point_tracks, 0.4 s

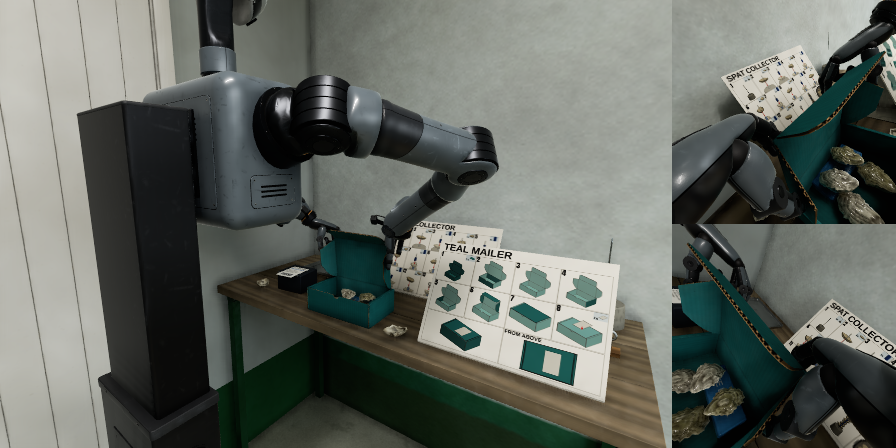R 171 120 1138, -14 95 26, 12 -25 96, 64, tips 15 7 124, 27 87 125, 6 87 125, -13 40 66. L -9 97 1269, 22 96 -16, -92 15 -37, 64, tips 16 -6 123, 27 -87 125, 6 -87 124, -13 -40 66. Base. Camera 501, -1 -98 -18
0: (393.7, 224.8, 1.107)
1: (387.1, 264.0, 1.098)
2: (386.6, 255.1, 1.179)
3: (0.015, 0.007, 0.124)
4: (0.027, 0.087, 0.125)
5: (0.006, 0.087, 0.125)
6: (-0.013, 0.040, 0.066)
10: (325.6, 218.1, 1.288)
11: (321.9, 251.4, 1.253)
12: (342.9, 247.5, 1.285)
13: (0.016, -0.006, 0.123)
14: (0.027, -0.087, 0.125)
15: (0.006, -0.087, 0.124)
16: (-0.013, -0.040, 0.066)
base: (0.000, 0.000, 0.000)

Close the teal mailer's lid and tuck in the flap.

0: (381.2, 232.1, 1.075)
1: (379.2, 272.0, 1.090)
2: (378.8, 257.9, 1.165)
3: (0.018, 0.007, 0.123)
4: (0.028, 0.087, 0.125)
10: (319.8, 223.3, 1.239)
11: (320.9, 258.9, 1.228)
12: (341.7, 250.4, 1.253)
13: (0.017, -0.007, 0.123)
14: (0.028, -0.086, 0.125)
15: (0.006, -0.086, 0.125)
